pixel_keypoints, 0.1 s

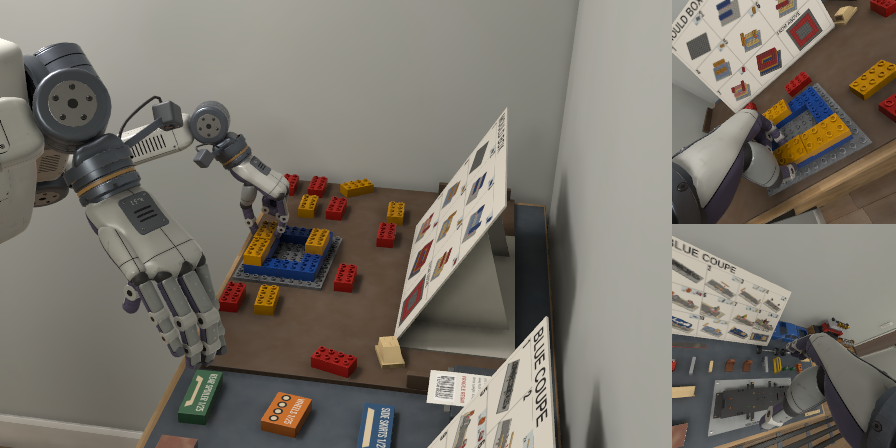R -160 97 943, -2 89 45, 77 30 -56, 96, tips 15 -12 123, 21 106 124, 4 106 125, -13 107 122, -28 104 102. L -128 10 1788, -2 89 45, -98 -10 16, 15, tips 15 -26 124, 15 -67 125, 7 -45 63, -10 -43 56, -22 -42 51. Base. Camera 1742, 2 -89 -45

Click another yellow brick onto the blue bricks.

R330483500 L428424502424511502434513503t504465486i505533485m500500500r500500500l500500501 B500500500
